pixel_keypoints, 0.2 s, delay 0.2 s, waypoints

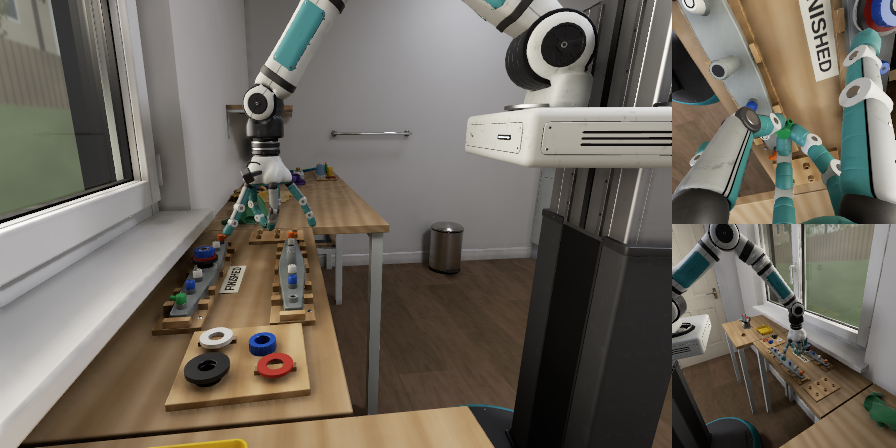R -148 -3 802, 0 97 26, -41 -24 88, 9, tips 0 -10 145, 95 -31 143, 7 10 146, -8 12 146, -90 -29 145. Base. Camera 300, 0 -97 -25

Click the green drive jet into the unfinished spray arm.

R438426369439523350442511395t500539461i505499497m477468465r522469466l500500500 B500500500
